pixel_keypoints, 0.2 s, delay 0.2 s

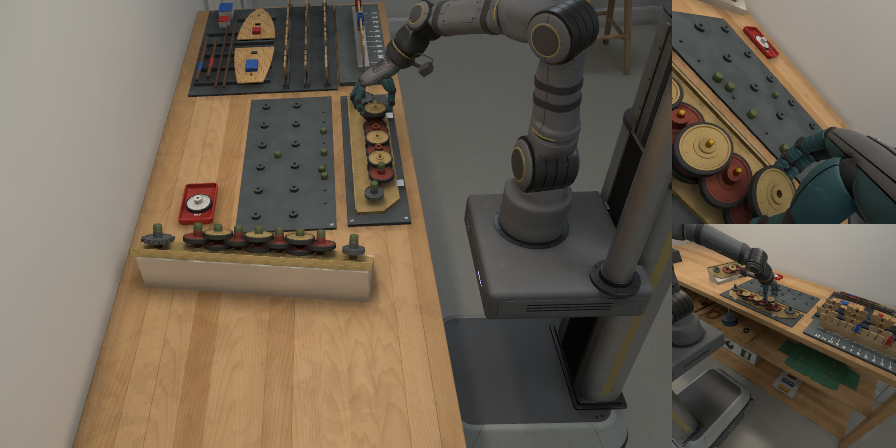R 83 -249 1414, 4 73 68, -100 5 1, 45, tips 13 9 104, 20 66 105, 6 67 106. Base. Camera 1673, -4 -73 -68

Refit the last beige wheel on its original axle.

R537257504548330504525332503t500514499i500494499m500492499 B500500500
